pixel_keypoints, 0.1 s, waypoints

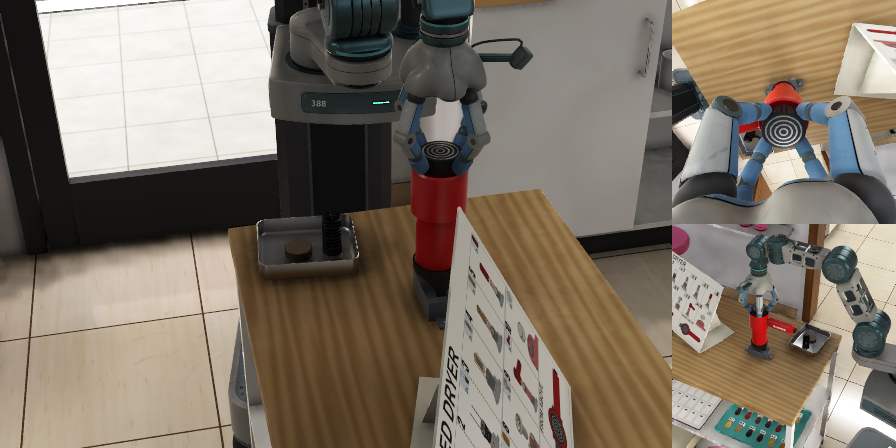R 136 -94 1369, 3 84 53, -76 37 -54, 50, tips 0 -35 157, 35 0 157, 0 34 157, -35 0 157. Base. Camera 901, -3 -84 -53

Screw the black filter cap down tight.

R605265500624390486581392514t500520492i468500485m500471486r530500486 B500500500
